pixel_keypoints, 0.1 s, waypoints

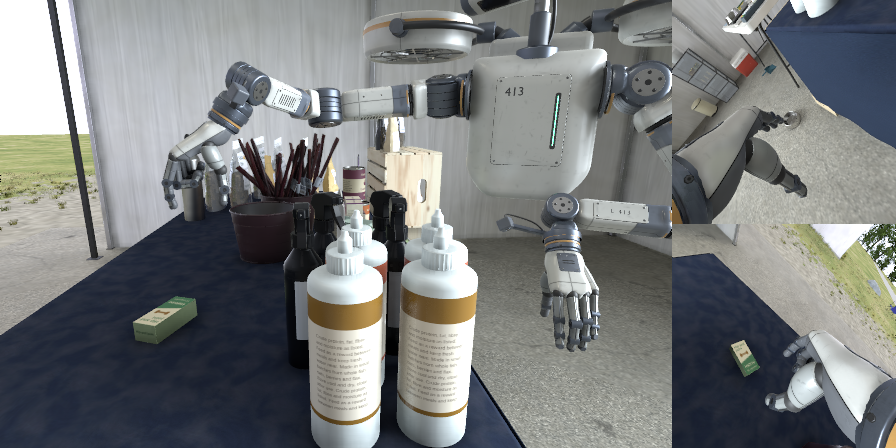R -243 -42 693, 4 97 23, -97 9 -21, 45, tips 15 6 124, 15 88 125, 7 44 74, -10 40 66, -21 39 60. L 404 189 729, 1 97 25, 22 -24 94, 96, tips 15 12 123, 21 -106 124, 4 -106 125, -13 -107 122, -28 -104 102. Camera 1079, -1 -97 -25

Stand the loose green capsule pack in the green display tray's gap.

R351390522373493491336493507t500500500i500499500m499500500r500501501l500500500 L724559500706629500725675500
